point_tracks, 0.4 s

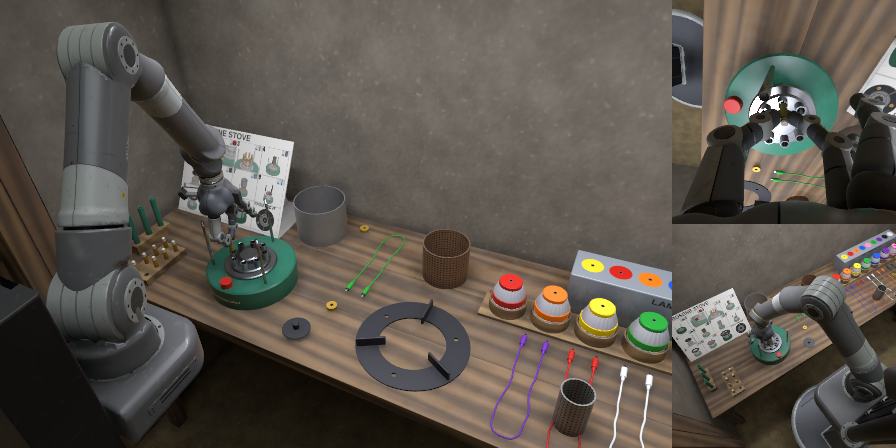R -287 33 1390, 9 78 62, 23 -63 75, 6, tips 0 -16 176, 30 94 176, 0 14 178, -30 106 171. Base. Camera 1764, -8 -81 -58
0: (217.2, 199.4, 1.315)
1: (225.7, 238.6, 1.380)
2: (229.5, 232.3, 1.400)
3: (0.000, -0.016, 0.176)
4: (0.030, 0.094, 0.176)
5: (0.000, 0.014, 0.178)
6: (-0.030, 0.106, 0.171)
base: (0.000, 0.000, 0.000)

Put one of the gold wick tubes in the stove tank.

0: (218.6, 205.5, 1.326)
1: (227.5, 243.4, 1.393)
2: (230.3, 238.6, 1.408)
3: (0.000, -0.008, 0.173)
5: (0.000, 0.002, 0.173)
6: (-0.030, 0.106, 0.172)
